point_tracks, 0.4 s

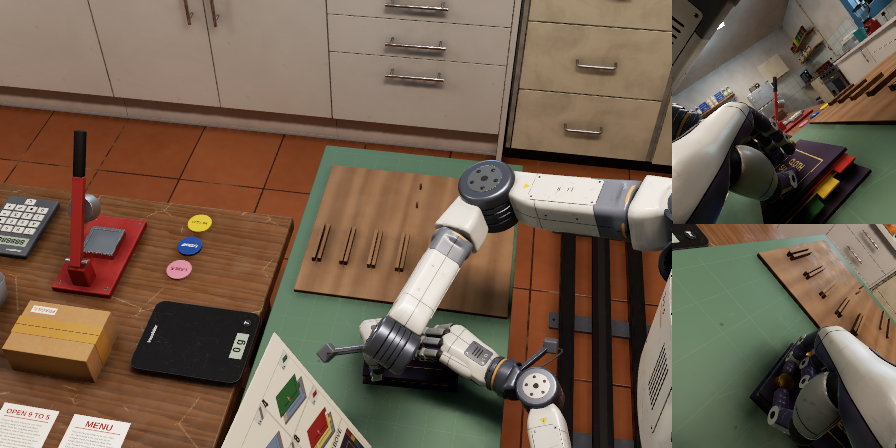R 67 254 1556, 4 70 71, -11 -70 70, 7, tips 17 31 106, 19 61 108, 7 45 63, -11 43 55, -22 42 51. L 174 225 1544, -53 22 82, 59 79 17, 14, tips 15 -33 124, 21 -62 126, 4 -62 125, -12 -63 122, -28 -65 109. Base. Camera 1304, -4 -71 -71
0: (371.8, 322.5, 1.470)
1: (373.4, 369.8, 1.546)
2: (371.3, 357.7, 1.565)
3: (0.017, 0.031, 0.106)
4: (0.019, 0.061, 0.108)
5: (0.007, 0.045, 0.063)
6: (-0.011, 0.043, 0.055)
7: (-0.022, 0.042, 0.051)
10: (477.0, 341.5, 1.446)
11: (437.6, 355.6, 1.547)
12: (426.9, 341.2, 1.541)
13: (0.015, -0.033, 0.124)
14: (0.021, -0.062, 0.126)
15: (0.004, -0.062, 0.125)
16: (-0.012, -0.063, 0.122)
17: (-0.028, -0.065, 0.109)
base: (0.000, 0.000, 0.000)

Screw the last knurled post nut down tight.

0: (370.1, 321.8, 1.471)
1: (372.5, 370.0, 1.546)
2: (369.9, 356.6, 1.567)
3: (0.017, 0.028, 0.106)
4: (0.018, 0.064, 0.108)
10: (475.3, 344.8, 1.454)
11: (441.3, 365.9, 1.557)
12: (421.2, 339.2, 1.547)
13: (0.013, -0.005, 0.126)
14: (0.021, -0.063, 0.126)
16: (-0.012, -0.064, 0.122)
